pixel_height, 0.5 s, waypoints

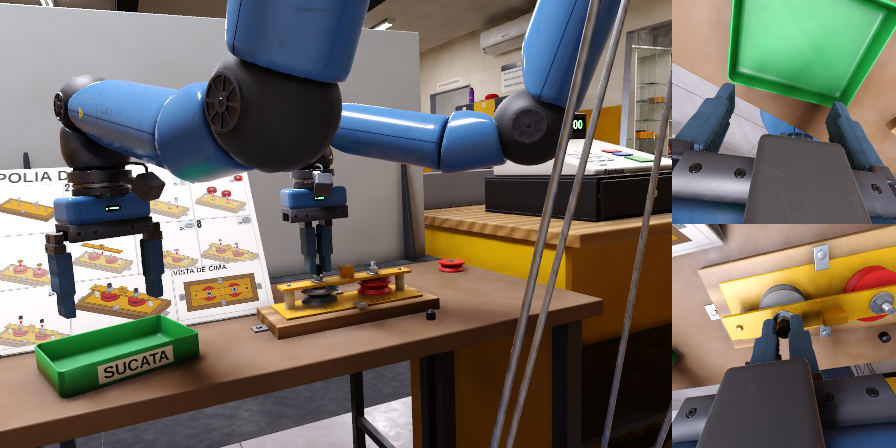R -37 155 775, 0 100 1, 92 -1 39, 14. L -278 143 585, 0 100 0, 68 0 73, 94. Base. Camera 245, -1 12 99, 100 5 0

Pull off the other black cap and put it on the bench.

R315251111500500500486 L112295102 B500500500
